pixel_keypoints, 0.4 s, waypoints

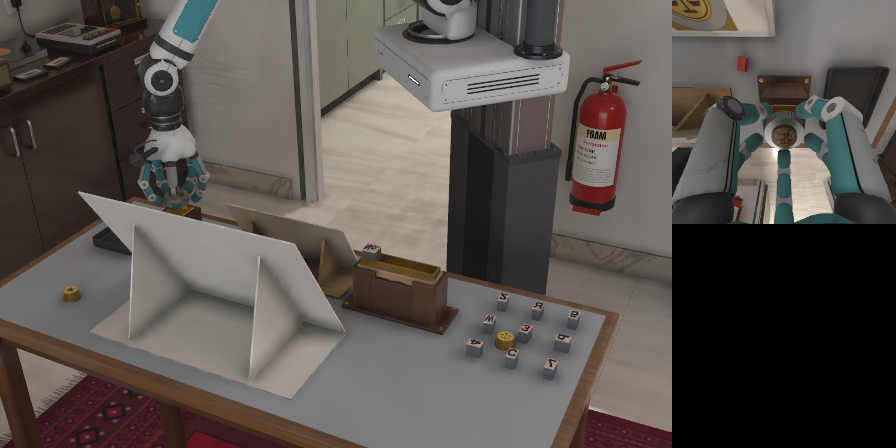R -319 -59 1672, 4 87 49, -15 -48 86, 55, tips 0 -36 147, 34 -11 147, 21 29 147, -21 29 146, -35 -11 147. Base. Camera 880, -3 -87 -48

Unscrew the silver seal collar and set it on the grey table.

R333373500330465506352445494t500508500i495502500m497496500r503496500l507502500 B500500500
